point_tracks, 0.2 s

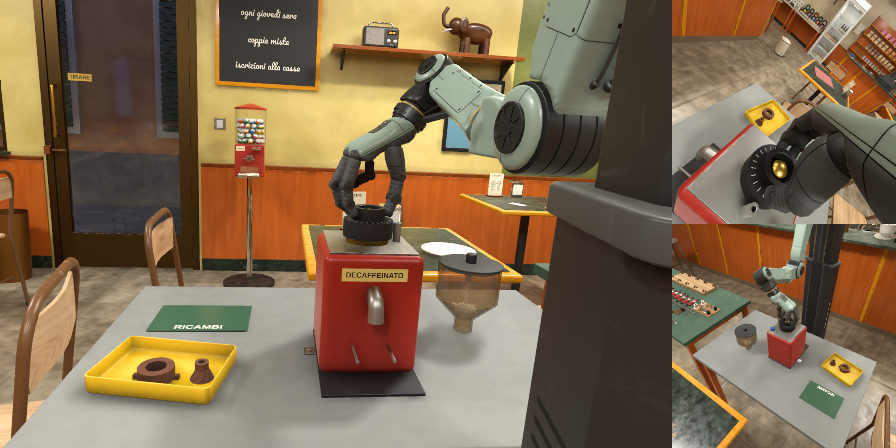R 60 -30 806, -5 98 21, -97 0 -25, 50, tips 20 22 148, 31 91 150, 8 91 149, -14 52 68. Camera 418, 5 -98 -21
0: (373.2, 138.2, 0.781)
1: (386.9, 206.3, 0.815)
2: (350.0, 206.0, 0.798)
3: (0.020, 0.022, 0.148)
4: (0.031, 0.091, 0.150)
5: (0.008, 0.091, 0.149)
6: (-0.014, 0.052, 0.068)

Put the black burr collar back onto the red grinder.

0: (373.1, 139.3, 0.781)
1: (383.1, 207.3, 0.813)
2: (353.8, 207.1, 0.799)
3: (0.022, 0.045, 0.144)
4: (0.030, 0.078, 0.148)
5: (0.008, 0.079, 0.146)
6: (-0.014, 0.051, 0.068)
